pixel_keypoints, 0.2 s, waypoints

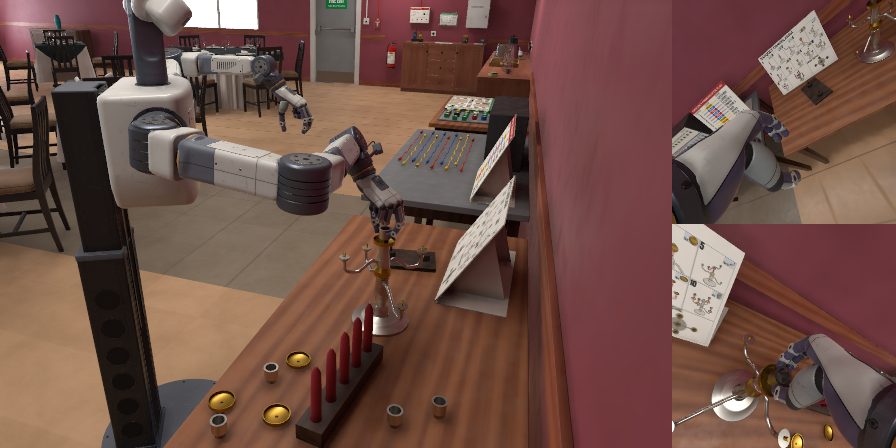R 119 14 1241, -2 92 40, 80 25 -55, 23, tips 14 27 124, 24 65 125, 6 65 125, -10 43 56, -22 42 51. L -140 -319 1714, -2 92 40, -97 -11 21, 55, tips 15 -12 125, 24 -82 125, 6 -82 126, -10 -40 66, -21 -39 59. Base. Camera 769, 2 -92 -40

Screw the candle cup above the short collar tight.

R550437500542505496553509505t500501500i500499499m500500500r499500499l501499501 L457302500446355501469358499t500500500r500500500l500500499 B500500500
